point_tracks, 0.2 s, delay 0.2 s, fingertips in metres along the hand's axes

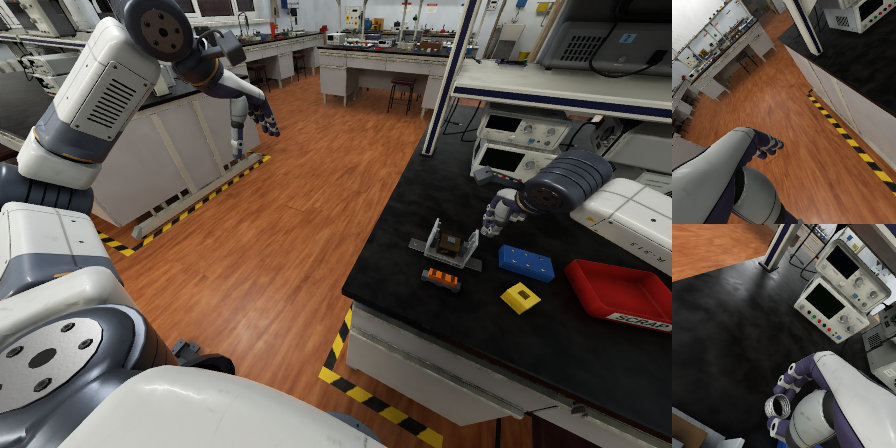R 376 8 544, 0 72 70, 44 -62 65, 23, tips 15 27 124, 24 65 126, 7 65 125, -10 43 56, -22 42 51. L -168 -177 477, 0 72 70, -44 63 -64, 96, tips 15 12 123, 21 -106 124, 4 -106 125, -13 -107 122, -28 -104 102. Base. Camera 449, 0 -72 -70
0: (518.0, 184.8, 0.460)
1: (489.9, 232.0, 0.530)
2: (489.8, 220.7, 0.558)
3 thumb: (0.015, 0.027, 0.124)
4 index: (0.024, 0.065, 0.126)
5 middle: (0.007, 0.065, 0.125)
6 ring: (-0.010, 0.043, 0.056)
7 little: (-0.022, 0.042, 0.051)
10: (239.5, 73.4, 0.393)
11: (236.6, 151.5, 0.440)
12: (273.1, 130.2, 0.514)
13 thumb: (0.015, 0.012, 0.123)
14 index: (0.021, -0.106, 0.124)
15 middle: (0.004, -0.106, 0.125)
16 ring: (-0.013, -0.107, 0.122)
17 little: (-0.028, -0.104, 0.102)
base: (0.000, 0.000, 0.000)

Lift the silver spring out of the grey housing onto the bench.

0: (507.4, 201.4, 0.491)
1: (482.1, 241.7, 0.566)
2: (482.3, 234.3, 0.584)
3 thumb: (0.017, 0.044, 0.120)
4 index: (0.023, 0.055, 0.122)
5 middle: (0.006, 0.058, 0.122)
7 little: (-0.021, 0.041, 0.052)
10: (239.4, 73.4, 0.393)
11: (236.5, 151.5, 0.440)
12: (273.1, 130.2, 0.514)
